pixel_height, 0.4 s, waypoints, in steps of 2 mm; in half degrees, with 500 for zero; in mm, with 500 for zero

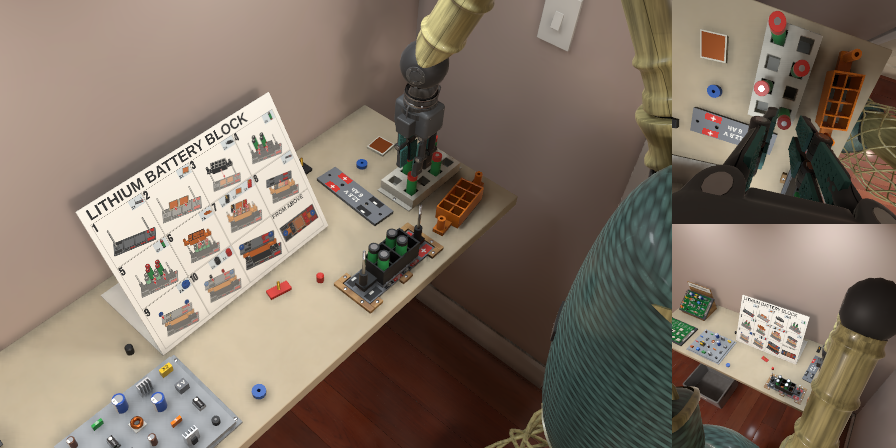R 155 999 1067, 0 100 0, 72 0 -70, 26. Camera 1964, 0 75 67, 100 0 0

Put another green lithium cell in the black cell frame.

R412169469
